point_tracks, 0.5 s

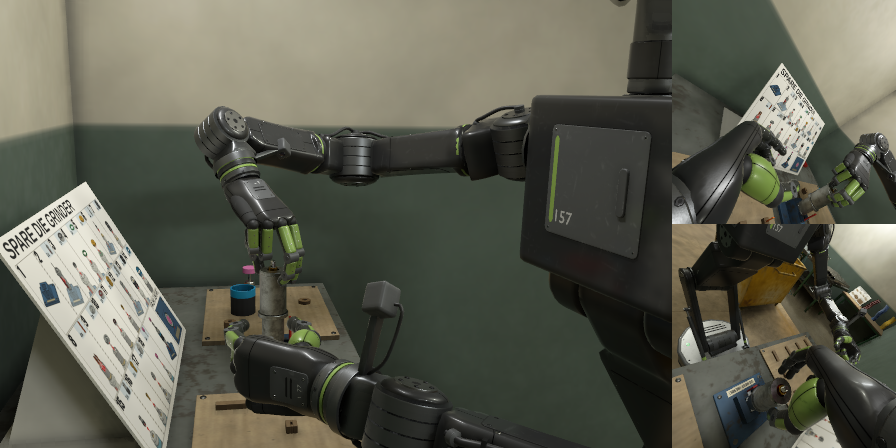R -93 69 936, -1 98 21, 68 16 -72, 51, tips 15 14 124, 24 79 126, 6 80 126, -10 40 62, -22 40 56. L -74 112 693, -15 -21 97, 99 -1 15, 25, tips 15 -19 124, 15 -74 125, 7 -43 74, -10 -40 66, -21 -39 59. Base. Camera 415, 2 -98 -20
0: (271.2, 189.1, 0.911)
1: (258.1, 264.4, 0.961)
2: (287.1, 274.6, 0.911)
3: (0.015, 0.014, 0.124)
4: (0.024, 0.079, 0.126)
5: (0.006, 0.080, 0.126)
6: (-0.010, 0.040, 0.062)
7: (-0.022, 0.040, 0.056)
10: (273.9, 373.5, 0.577)
11: (287.9, 324.7, 0.696)
12: (246.9, 326.2, 0.690)
13: (0.015, -0.019, 0.124)
14: (0.015, -0.074, 0.125)
15: (0.007, -0.043, 0.074)
16: (-0.010, -0.040, 0.066)
17: (-0.021, -0.039, 0.059)
base: (0.000, 0.000, 0.000)

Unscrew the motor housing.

0: (271.7, 188.5, 0.913)
1: (281.3, 262.3, 0.972)
2: (263.4, 275.2, 0.906)
3: (0.015, 0.014, 0.125)
6: (-0.010, 0.041, 0.066)
7: (-0.021, 0.039, 0.059)
10: (274.9, 372.4, 0.578)
11: (288.6, 323.9, 0.698)
12: (247.9, 325.5, 0.691)
14: (0.015, -0.075, 0.126)
